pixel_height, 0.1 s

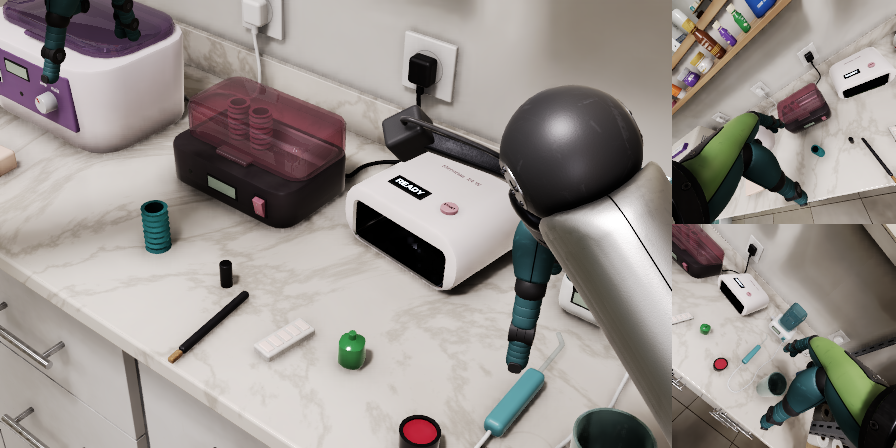R 166 445 508, 0 100 0, 47 0 89, 96, tips 15 -12 123, 23 106 124, 6 106 125, -10 40 72, -21 37 70. L -241 404 847, 0 100 0, -47 0 -89, 96, tips 15 12 123, 23 -106 124, 6 -106 125, -10 -40 67, -21 -39 60. Camera 709, 1 59 81, 100 -2 0

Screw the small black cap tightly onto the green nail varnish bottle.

R542306264t500500500i499500500m499500500r500500496l500500492 L090048305t500500500i500501500m500500500r500499500l500500500
